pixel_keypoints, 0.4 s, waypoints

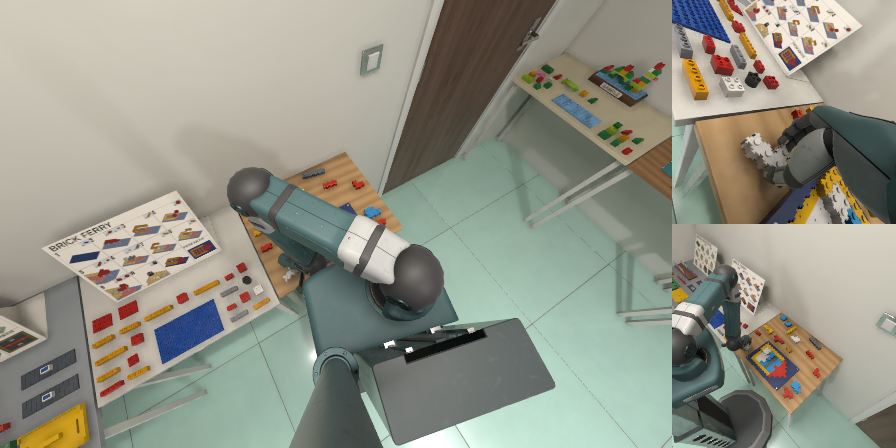R -180 173 979, -4 42 91, -86 -47 18, 38, tips 17 20 124, 21 74 125, 3 72 127. Base. Camera 994, 0 -42 -91

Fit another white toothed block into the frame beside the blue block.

R462522489469544491461533491t500512498i500496500m500494498 B500500500
